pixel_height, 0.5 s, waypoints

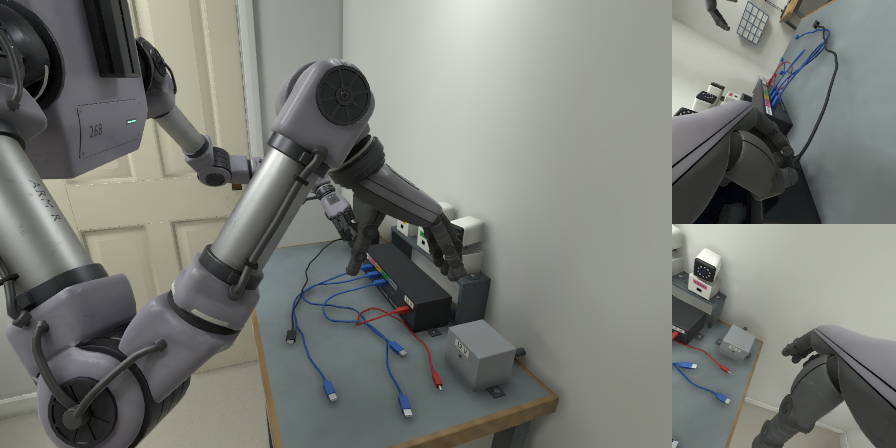R 81 218 407, 0 100 0, 99 0 11, 96, tips 15 -12 123, 26 105 124, 5 106 125, -16 106 122, -40 102 103. L 27 456 1047, 43 90 -6, -23 18 96, 12, tips 14 -32 124, 22 -61 125, 5 -58 126, -12 -43 56, -28 -40 51. Base. Camera 514, 0 37 93, 100 0 0

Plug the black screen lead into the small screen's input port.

R398263296 L344235057500500500488t507465483i498524489m500517491r500500500l500500500 B500500500
